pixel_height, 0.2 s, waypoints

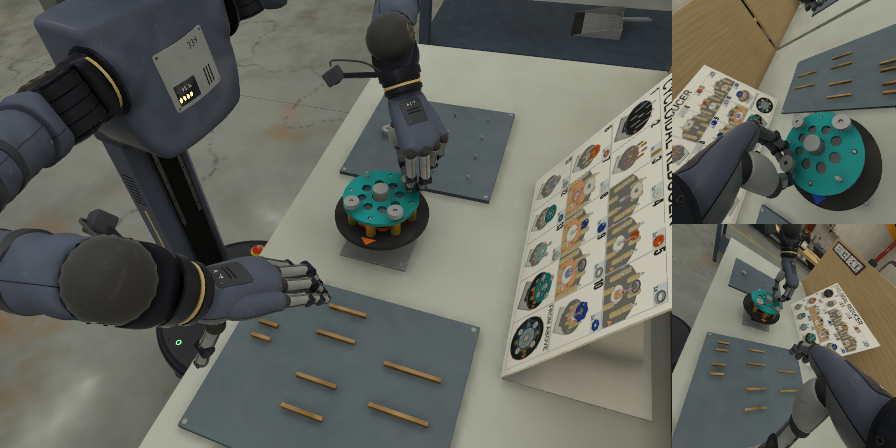R -140 515 330, 0 100 0, 78 0 63, 96, tips 15 -26 115, 21 119 115, 4 121 117, -12 121 113, -28 117 92. L 65 592 644, 1 100 0, -32 0 95, 16, tips 14 -32 124, 24 -64 126, 6 -62 125, -10 -40 60, -21 -40 54. Base. Camera 707, -7 73 68, 100 9 0

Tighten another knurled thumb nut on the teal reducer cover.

R256323192t500500500m500500500l500500500 L407177114500542501485t502488497i499507498m500505498r500499498l500499498 B500500500
